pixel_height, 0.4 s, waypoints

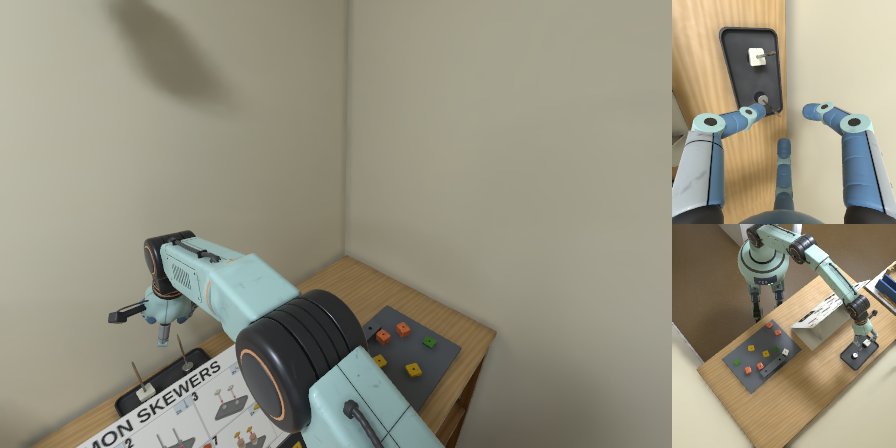R -380 523 505, -39 90 21, -22 -32 92, 49, tips 0 -33 147, 28 16 146, -28 16 147. Base. Camera 738, 0 47 88, 100 0 0

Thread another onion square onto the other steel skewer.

R231292244510456492499t500500500i500500500m499500500 B500500500
